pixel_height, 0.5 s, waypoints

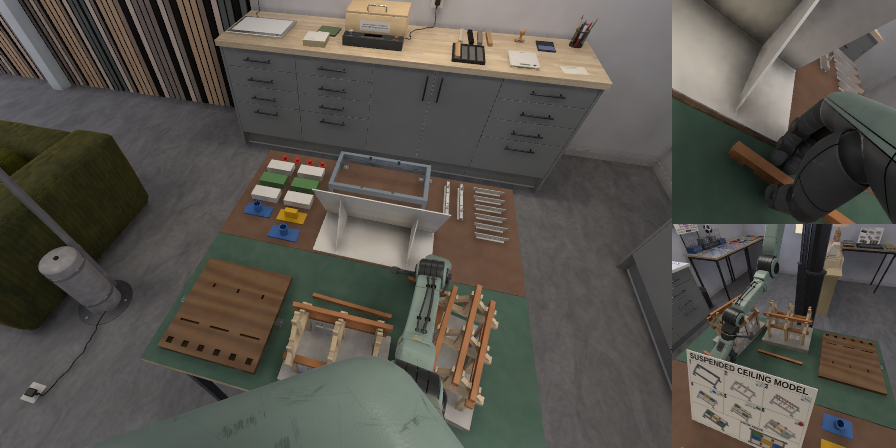R 299 947 542, 7 100 -6, 47 2 88, 22, tips 19 36 149, 30 76 150, 8 77 150, -13 49 79. Base. Head 72 50. Camera 948, 0 76 65, 100 0 0

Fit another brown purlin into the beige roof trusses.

R426283000500500500483t500508500i500490500m500489500r500500500 B500500500 E499500
